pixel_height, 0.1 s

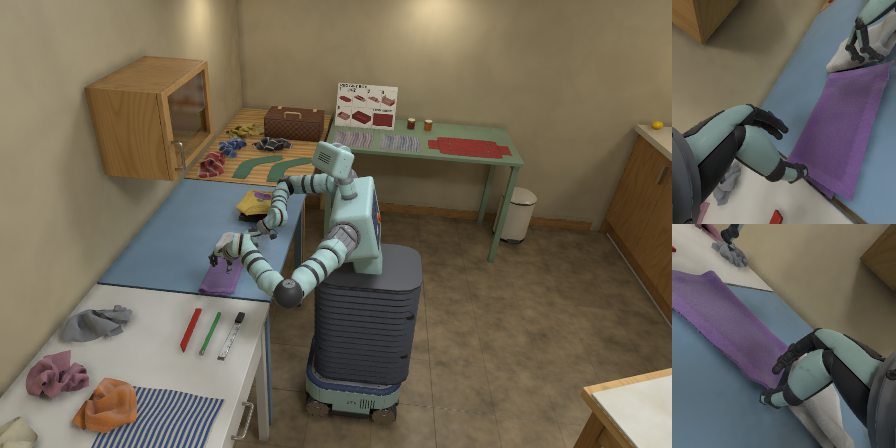R -329 1184 1632, -24 96 -14, -97 -25 -4, 34, tips 12 6 105, 17 38 100, 3 68 106. L -377 1118 1425, -12 99 7, 83 14 -53, 51, tips 13 -8 104, 18 -72 105, 3 -71 105. Base. Camera 1227, 3 54 84, 100 -5 0

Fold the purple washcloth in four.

R244248054500495498501t500500500i500500500m500500500 L219265110499507500503t500502500i500498500m500499500 B500500500
